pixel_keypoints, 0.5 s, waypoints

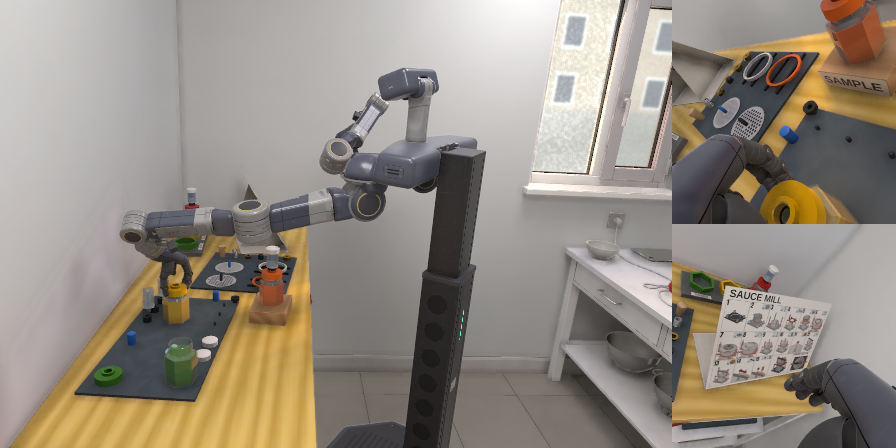R 32 -247 1920, -6 95 30, -86 -20 48, 96, tips 15 -12 123, 21 106 124, 4 106 125, -13 107 122, -28 104 102. L -454 181 1452, -6 95 30, -49 23 -84, 52, tips 15 -12 124, 24 -79 126, 7 -79 125, -10 -43 56, -22 -42 51. Base. Camera 739, 6 -95 -30

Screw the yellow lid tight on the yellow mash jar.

R509353500521404500494398500 L339530499329597496351583501t501503500i500496500m500496500r500501500l500500500 B500500500
